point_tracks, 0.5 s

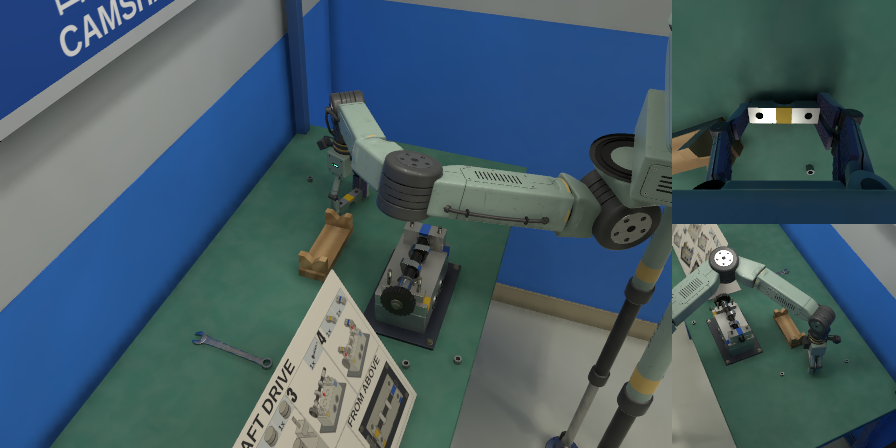R 29 -61 1454, 2 74 67, 66 -51 55, 79. Base. Camera 945, -3 -74 -67
0: (346.8, 155.9, 1.374)
1: (333.5, 207.7, 1.427)
2: (360.8, 187.2, 1.481)
base: (0.000, 0.000, 0.000)

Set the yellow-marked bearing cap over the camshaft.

0: (347.9, 133.4, 1.319)
1: (333.4, 185.7, 1.379)
2: (363.3, 170.2, 1.419)
